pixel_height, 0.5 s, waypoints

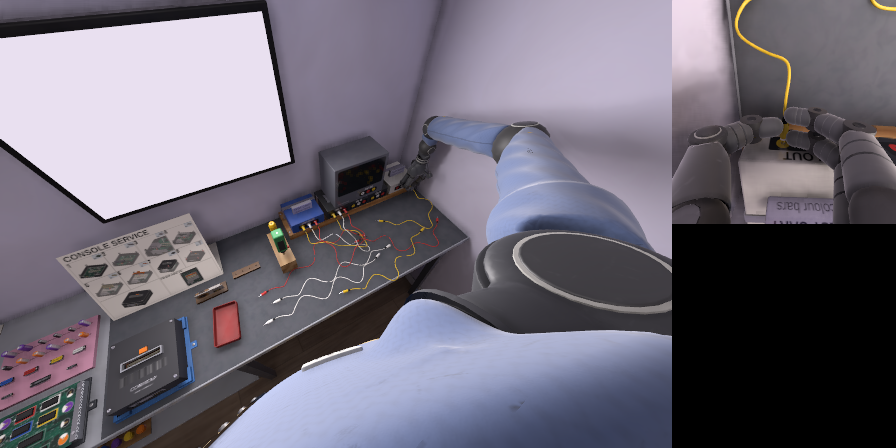R 412 856 928, -2 100 5, -88 0 -47, 2, tips 0 -13 159, 15 9 161, -15 13 161. Base. Head -29 52. Camera 927, 0 79 62, 100 0 0

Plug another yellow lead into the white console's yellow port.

R408184072500500500498t500518487i500484490m500485491 B500500499 E499500
